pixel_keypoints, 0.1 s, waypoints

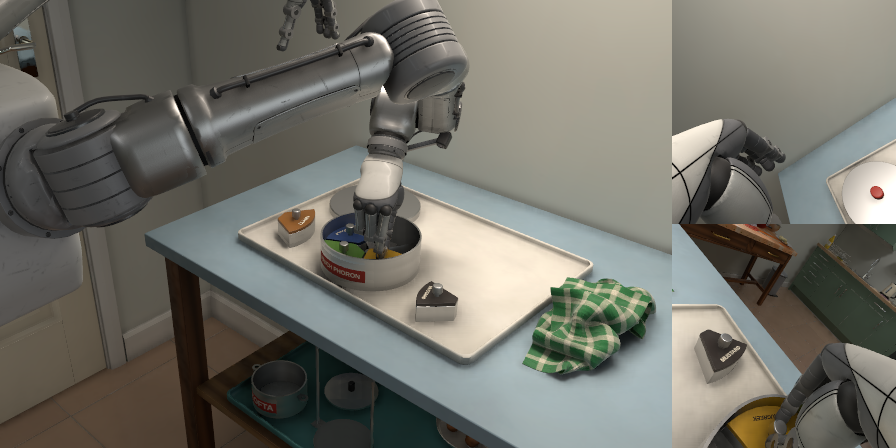R 74 39 1202, -2 89 45, -33 42 -85, 4, tips 16 36 134, 17 63 135, 7 49 67, -11 46 61. L -47 -327 1296, -1 88 47, -63 36 -69, 104, tips 9 10 133, 25 -112 135, 6 -113 135, -11 -113 131. Base. Camera 669, 1 -88 -47

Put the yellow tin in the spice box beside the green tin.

R548437501546533500542541503t501510497i502491497m500500500r500499500 L471127499449231499495211499 B500500500
